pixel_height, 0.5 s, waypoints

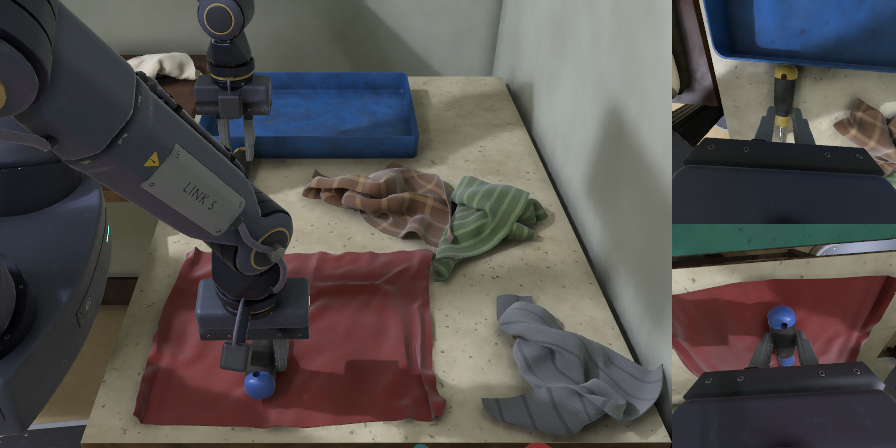R -84 581 540, -1 98 20, -100 0 -2, 33. L -155 557 959, 0 100 -5, 100 0 -1, 24. Base. Camera 611, 0 59 81, 100 0 0

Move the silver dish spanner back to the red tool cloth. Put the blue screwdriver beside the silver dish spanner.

R261360026500500500492 L238151055
